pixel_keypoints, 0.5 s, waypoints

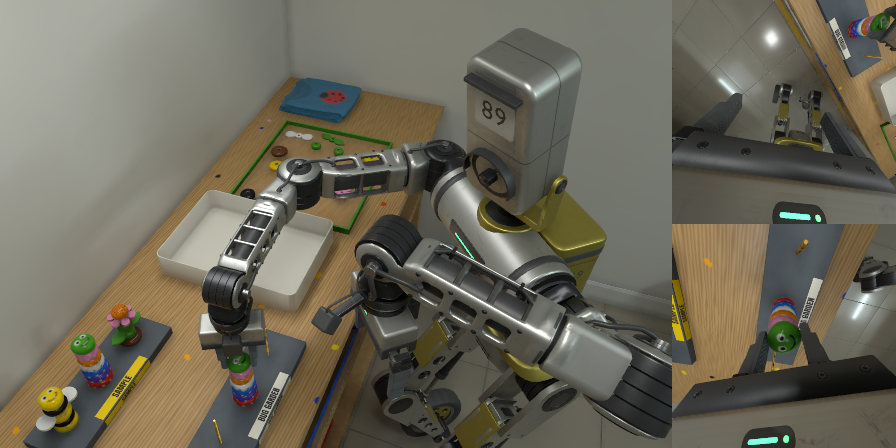R -182 255 1062, -1 73 69, 99 -7 8, 43. L 59 179 785, 0 73 69, -33 -65 69, 110. Base. Camera 1069, 1 -73 -69

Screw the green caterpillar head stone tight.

R397643498385701501424703495 L547609500 B500500500
